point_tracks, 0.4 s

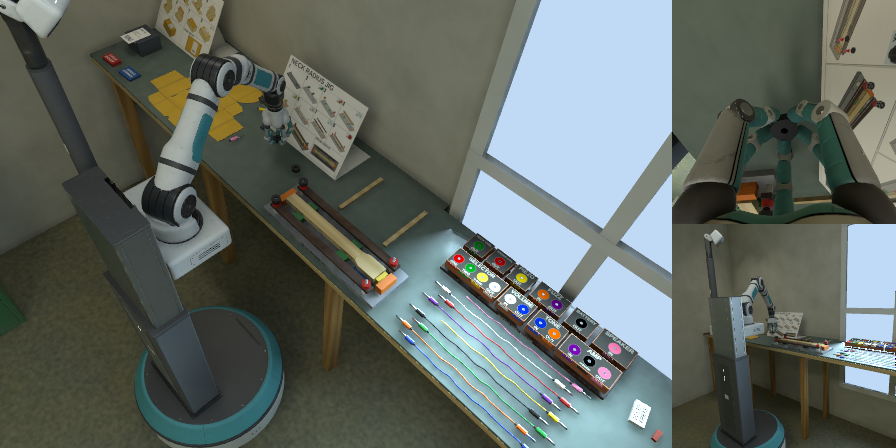R -223 -326 1998, -3 62 78, 94 27 -18, 27, tips 0 -22 146, 20 -7 145, 13 18 145, -12 17 145, -20 -6 145. Base. Camera 1446, 3 -62 -78
0: (274.5, 112.5, 1.904)
1: (270.6, 135.8, 2.002)
2: (282.1, 138.8, 1.993)
3: (0.000, -0.022, 0.146)
4: (0.020, -0.007, 0.145)
5: (0.013, 0.018, 0.145)
6: (-0.012, 0.017, 0.145)
7: (-0.020, -0.006, 0.145)
base: (0.000, 0.000, 0.000)

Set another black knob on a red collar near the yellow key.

0: (284.6, 109.9, 1.824)
1: (281.6, 135.8, 1.917)
2: (290.5, 136.0, 1.918)
3: (0.000, -0.007, 0.138)
4: (0.001, -0.001, 0.134)
5: (0.001, 0.000, 0.133)
6: (0.000, 0.000, 0.134)
7: (-0.003, -0.001, 0.135)
